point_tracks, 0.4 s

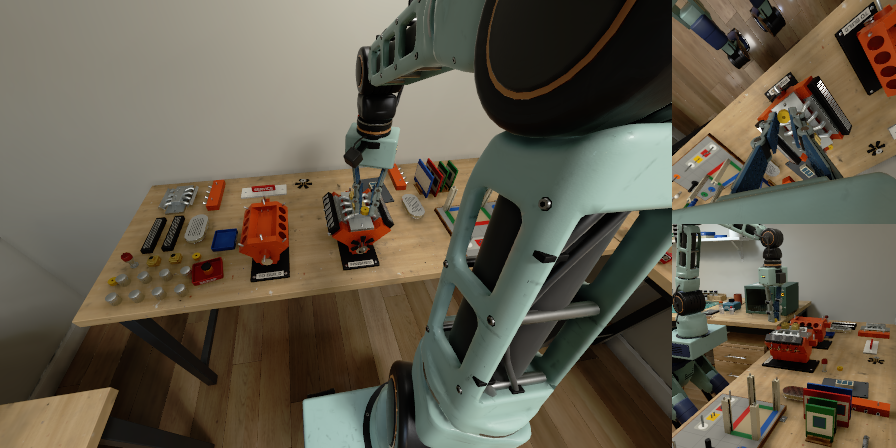R 70 -45 601, 0 71 70, -97 -18 19, 19. Base. Camera 1392, 0 -70 -71
0: (369.4, 159.1, 0.517)
1: (373.0, 205.5, 0.598)
2: (356.5, 202.7, 0.605)
base: (0.000, 0.000, 0.000)

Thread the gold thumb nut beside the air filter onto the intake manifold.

0: (366.5, 170.3, 0.531)
1: (368.2, 213.8, 0.613)
2: (356.1, 211.8, 0.618)
